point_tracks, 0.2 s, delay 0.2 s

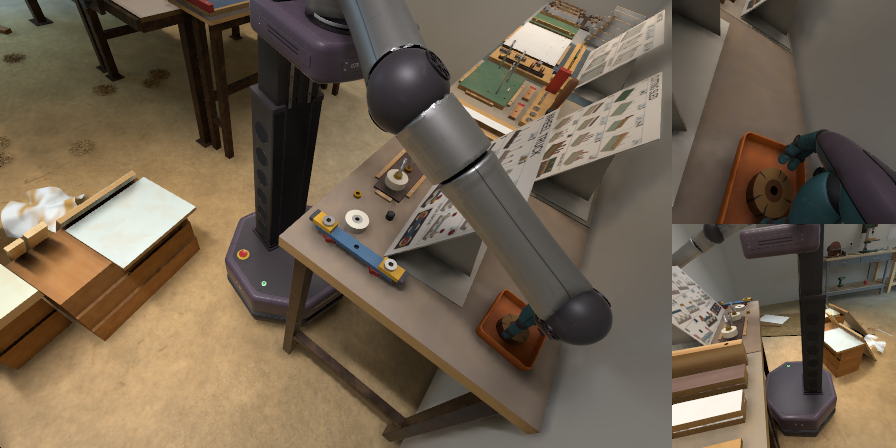R 360 196 631, -17 60 78, 86 -29 41, 63, tips 15 8 125, 24 85 125, 7 86 126, -10 40 64, -22 39 59. Base. Camera 1412, 17 -60 -78
0: (564.7, 297.5, 0.538)
1: (506.5, 333.1, 0.614)
2: (533.3, 315.2, 0.648)
3: (0.015, 0.008, 0.125)
4: (0.024, 0.085, 0.125)
5: (0.007, 0.086, 0.126)
6: (-0.010, 0.040, 0.064)
7: (-0.022, 0.039, 0.059)
base: (0.000, 0.000, 0.000)

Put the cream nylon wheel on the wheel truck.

0: (558.4, 300.7, 0.505)
1: (497.6, 337.8, 0.582)
2: (526.5, 318.5, 0.616)
4: (0.024, 0.086, 0.125)
6: (-0.010, 0.040, 0.065)
